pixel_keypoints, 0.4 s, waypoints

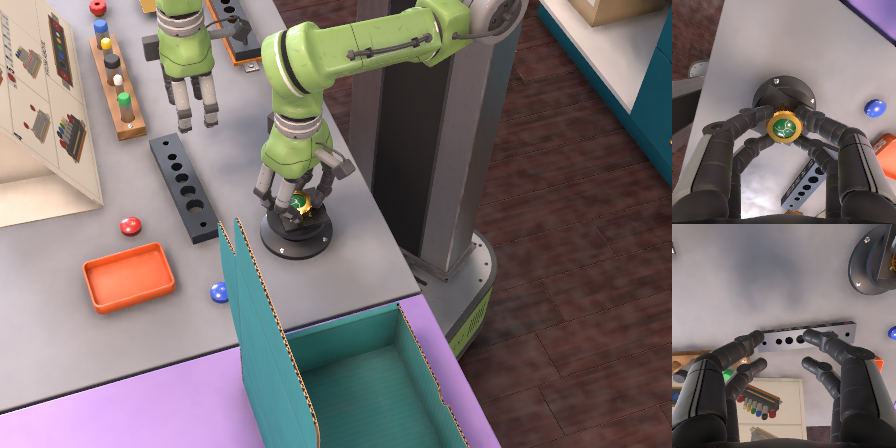R -205 -164 1338, -3 64 77, 33 74 -59, 42, tips 18 -29 147, 18 29 146, -18 29 146, -18 -29 146. L -54 -32 1303, -4 63 78, -67 55 -49, 22, tips 19 19 146, 18 -19 145, -18 -18 145, -18 19 146. Base. Camera 1056, 4 -63 -77

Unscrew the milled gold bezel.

R348226500350306499361347501t500500500i500499500m500499500r500501500 L461373499463475501459453498t500488495i500516494m500515494r500483493 B501500501
